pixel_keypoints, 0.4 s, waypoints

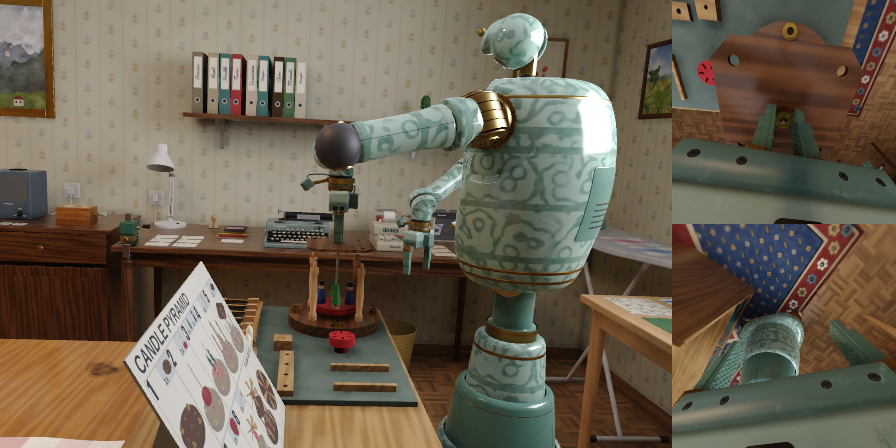R 257 140 1769, -6 99 15, 62 -8 78, 110. L 6 35 1389, -4 99 15, 7 -14 99, 21. Base. Camera 483, 5 -99 -15

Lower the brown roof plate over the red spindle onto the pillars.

R582509500568569500589560500 L502454501501525494501527509
